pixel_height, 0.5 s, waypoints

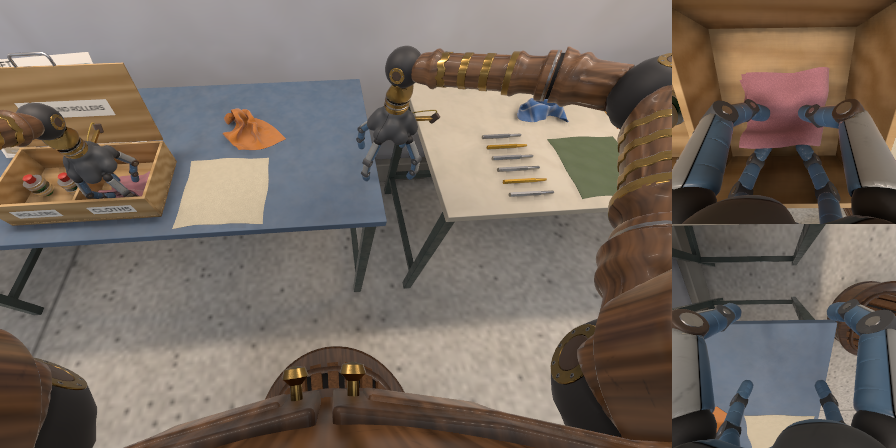R 150 653 623, 0 100 0, -66 0 -75, 160, tips 0 -90 179, 90 0 179, 0 90 179, -90 0 179. L -679 735 581, -1 99 12, 66 -8 74, 62, tips 0 41 179, 40 0 179, 0 -40 179, -40 0 179. Base. Camera 793, 0 86 52, 100 0 0

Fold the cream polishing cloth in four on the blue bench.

R384158140500500500499t500500499i500500500m500501500r500500500 L094168166500500500512t500506500i506500500m500494500r494500500
